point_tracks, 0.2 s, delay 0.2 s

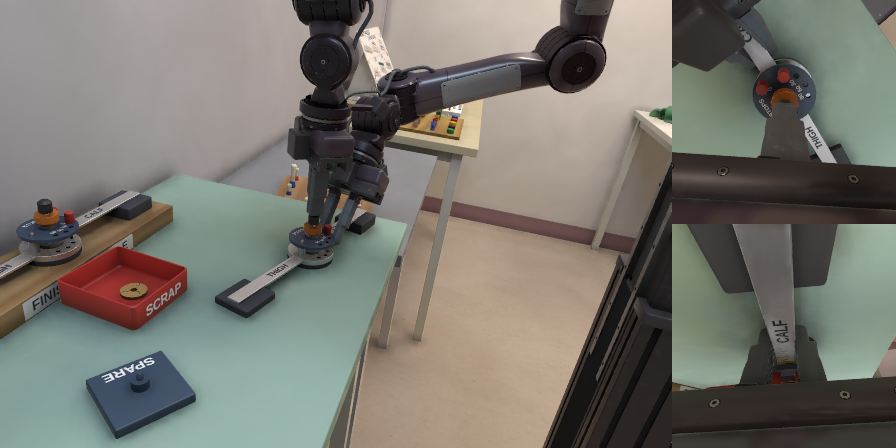R -11 15 808, -37 92 -12, 87 30 -40, 18. L -30 -26 735, -11 90 43, 40 43 -81, 0. Base. Camera 1224, 11 -90 -43
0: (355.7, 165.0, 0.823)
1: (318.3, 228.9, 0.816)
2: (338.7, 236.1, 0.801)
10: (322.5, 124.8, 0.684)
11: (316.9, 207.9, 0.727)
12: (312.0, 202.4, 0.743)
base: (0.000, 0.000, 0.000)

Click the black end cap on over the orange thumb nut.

0: (354.4, 165.1, 0.822)
1: (322.1, 231.0, 0.812)
2: (332.8, 234.8, 0.804)
10: (322.3, 117.9, 0.679)
11: (316.8, 202.0, 0.722)
12: (311.8, 196.6, 0.739)
